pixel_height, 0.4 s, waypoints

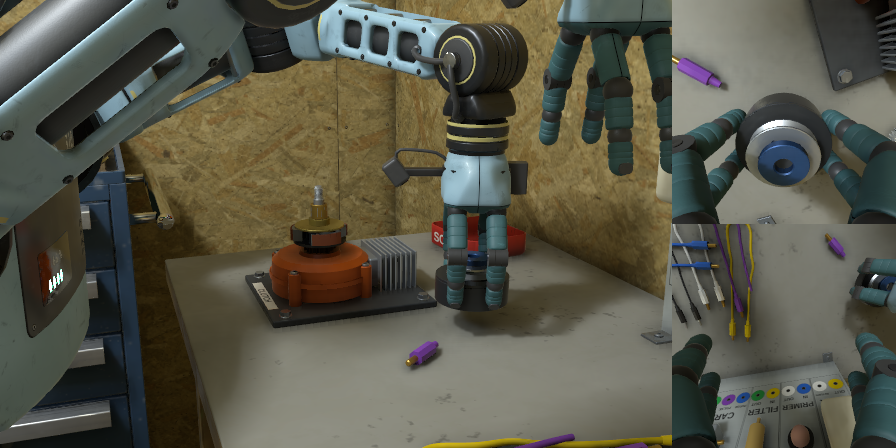R 202 96 588, 0 100 0, -11 0 99, 112, tips 19 -66 131, 19 66 131, -19 66 131, -19 -66 131. L 133 264 749, -1 100 0, 9 0 100, 58, tips 19 37 130, 19 -37 131, -19 -38 131, -19 37 131. Base. Camera 313, 0 26 97, 100 2 0

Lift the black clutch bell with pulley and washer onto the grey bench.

R603139217500500500500 L486309020500500499485t499480496i501532491m501533491r501468492 B500500500
